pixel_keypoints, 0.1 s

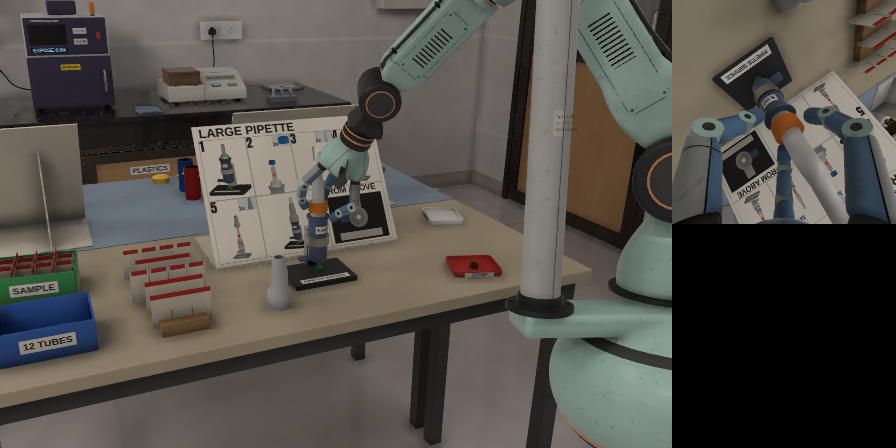R -28 -38 1262, -40 73 56, -72 -63 30, 51, tips 0 -34 146, 29 17 146, -29 17 146. Base. Camera 555, 1 -94 -35

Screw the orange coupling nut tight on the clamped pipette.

R513394509501485505470452498t500500500i500500500m500500500 B500500500
